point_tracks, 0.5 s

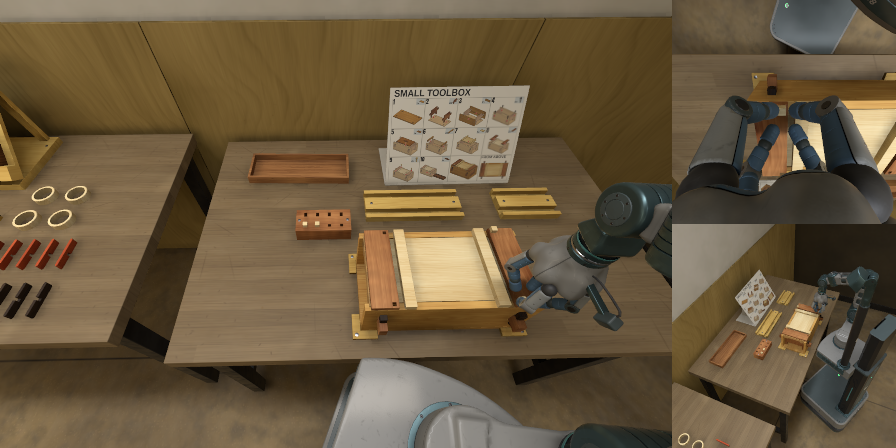R 377 135 582, -2 58 82, -72 -57 39, 26, tips 0 -22 158, 22 0 157, 0 22 158, -22 0 157. Base. Head 22 54. Camera 1545, 0 -59 -81
0: (568.5, 263.3, 0.484)
1: (539.8, 299.8, 0.573)
2: (516.9, 284.3, 0.591)
3: (0.000, -0.022, 0.158)
4: (0.022, 0.000, 0.157)
5: (0.000, 0.022, 0.158)
6: (-0.022, 0.000, 0.157)
base: (0.000, 0.000, 0.000)
head: (0.383, 0.943)

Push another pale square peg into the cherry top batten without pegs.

0: (499.0, 230.4, 0.513)
1: (482.4, 270.4, 0.602)
2: (461.5, 256.0, 0.620)
3: (0.000, -0.023, 0.158)
4: (0.023, 0.000, 0.157)
5: (0.000, 0.023, 0.158)
6: (-0.023, 0.000, 0.157)
